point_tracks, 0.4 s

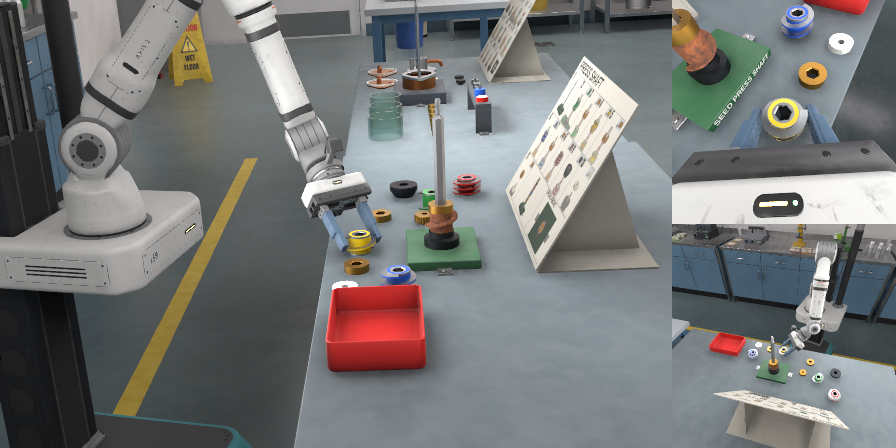R 40 26 1659, 41 81 -43, -87 21 -44, 55. Camera 1383, -7 -94 -33
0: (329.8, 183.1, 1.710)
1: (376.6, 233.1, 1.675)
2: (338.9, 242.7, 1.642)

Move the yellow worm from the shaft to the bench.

0: (329.8, 183.1, 1.710)
1: (380.1, 232.2, 1.678)
2: (335.4, 243.5, 1.639)
